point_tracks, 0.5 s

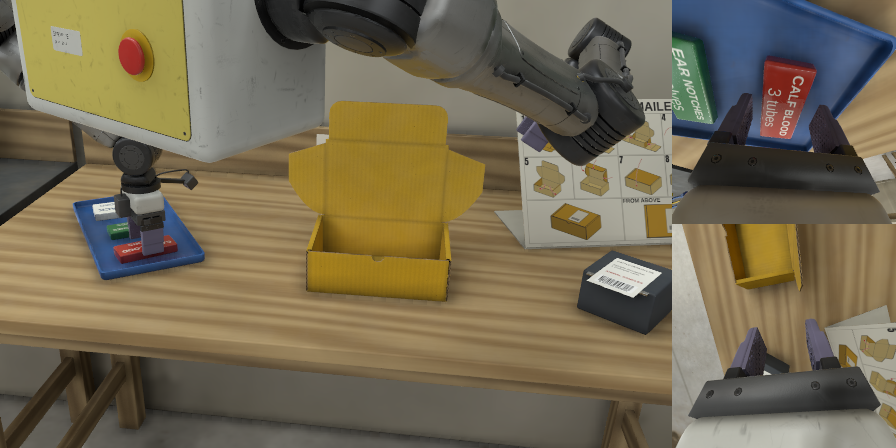R 334 -151 1198, -52 76 39, 11 -40 91, 50. L -359 28 1326, -3 92 40, 52 35 -78, 71. Base. Camera 608, 2 -91 -41
0: (576.7, 75.0, 1.151)
1: (534.0, 140.4, 1.166)
2: (527.9, 128.6, 1.230)
10: (139.6, 178.1, 1.278)
11: (152.7, 247.2, 1.290)
12: (137.7, 229.2, 1.361)
base: (0.000, 0.000, 0.000)

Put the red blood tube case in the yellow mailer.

0: (576.8, 75.0, 1.151)
1: (534.1, 140.4, 1.166)
2: (528.0, 128.6, 1.230)
10: (140.1, 186.3, 1.283)
11: (152.4, 253.7, 1.301)
12: (139.4, 237.7, 1.362)
